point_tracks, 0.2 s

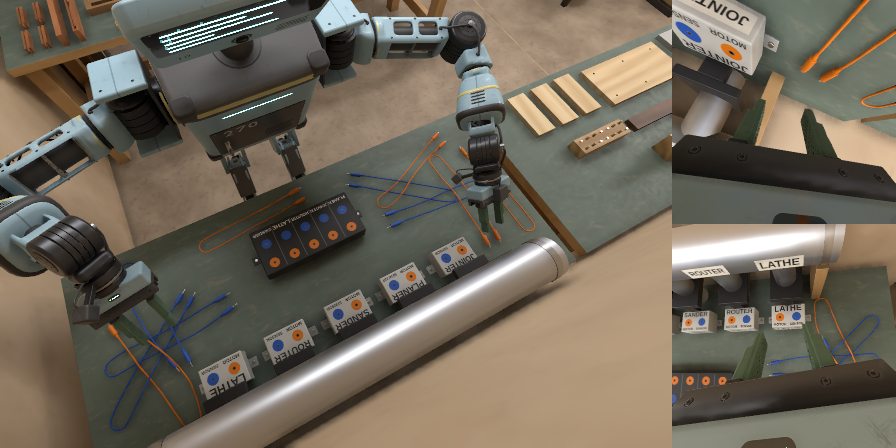R -333 193 613, 35 77 53, -81 54 -24, 46. L 431 -2 911, 28 89 36, 83 -41 37, 47. Base. Camera 935, 2 -39 -92
0: (108.4, 283.8, 0.549)
1: (171.6, 316.4, 0.621)
2: (138.0, 338.5, 0.605)
10: (486.8, 181.5, 0.867)
11: (499.4, 217.4, 0.924)
12: (483.6, 227.4, 0.899)
base: (0.000, 0.000, 0.000)

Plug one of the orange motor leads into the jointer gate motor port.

0: (108.6, 283.8, 0.549)
1: (171.8, 316.4, 0.621)
2: (138.2, 338.4, 0.605)
10: (487.0, 186.7, 0.895)
11: (503.1, 222.5, 0.939)
12: (483.7, 231.1, 0.925)
